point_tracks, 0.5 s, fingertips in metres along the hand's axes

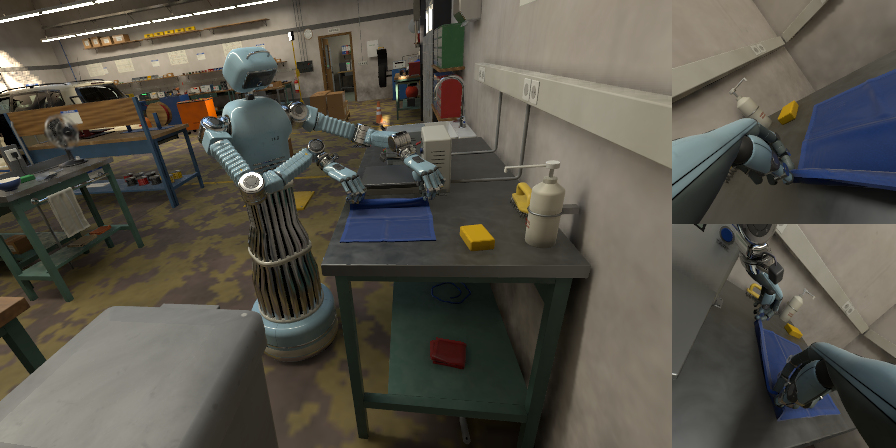R 73 -97 1289, 15 90 40, 71 19 -68, 0, tips 16 80 125, 24 95 127, 6 94 127, -11 90 122, -28 93 106. L 328 -103 1230, 15 91 38, -43 -28 86, 0, tips 14 -80 126, 22 -94 127, 6 -94 128, -11 -90 122, -28 -93 106. Camera 1417, -12 -89 -44
0: (349.7, 167.4, 1.240)
1: (352.0, 197.3, 1.296)
2: (355.9, 198.0, 1.282)
3 thumb: (0.016, 0.080, 0.125)
4 index: (0.024, 0.095, 0.127)
5 middle: (0.006, 0.094, 0.127)
6 ring: (-0.011, 0.090, 0.122)
7 little: (-0.028, 0.093, 0.106)
10: (422.9, 162.7, 1.185)
11: (422.9, 194.3, 1.239)
12: (426.5, 195.5, 1.222)
13 thumb: (0.014, -0.080, 0.126)
14 index: (0.022, -0.094, 0.127)
15 middle: (0.006, -0.094, 0.128)
16 ring: (-0.011, -0.090, 0.122)
17 little: (-0.028, -0.093, 0.106)

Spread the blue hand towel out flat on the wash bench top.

0: (351.6, 171.0, 1.261)
1: (353.2, 200.1, 1.318)
2: (357.0, 201.0, 1.305)
3 thumb: (0.018, 0.096, 0.117)
4 index: (0.022, 0.083, 0.123)
5 middle: (0.006, 0.087, 0.125)
6 ring: (-0.011, 0.091, 0.122)
7 little: (-0.027, 0.093, 0.106)
10: (423.7, 166.4, 1.205)
11: (422.8, 197.0, 1.263)
12: (426.4, 198.4, 1.246)
13 thumb: (0.019, -0.104, 0.115)
14 index: (0.021, -0.079, 0.122)
15 middle: (0.006, -0.085, 0.125)
16 ring: (-0.011, -0.091, 0.122)
